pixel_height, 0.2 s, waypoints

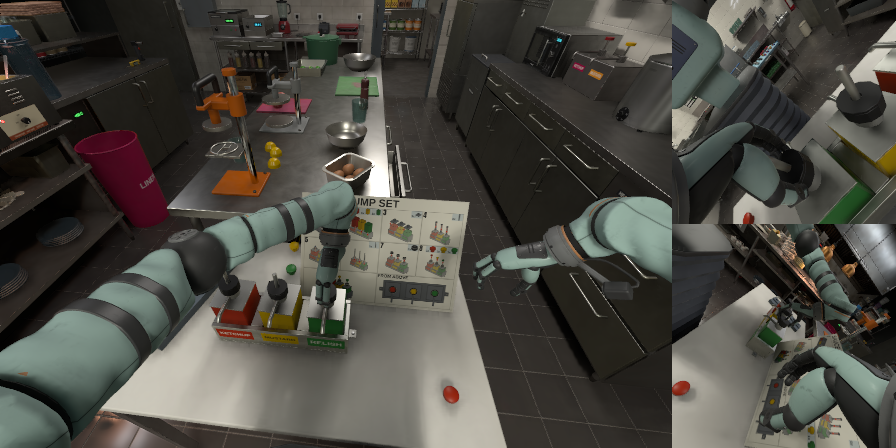R 300 430 300, 0 100 0, -94 0 35, 44, tips 12 11 105, 18 67 106, 3 67 106. L -23 524 355, 1 100 -1, 15 0 99, 40, tips 13 -13 104, 19 -65 105, 5 -65 105. Base. Head 6 41. Camera 717, 0 67 74, 100 0 0

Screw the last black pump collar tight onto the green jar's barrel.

R497286287499500500501t500500500i500500500m500500500 L325290193501552500485t500486498i500506499m500505499 B500501500 E503505
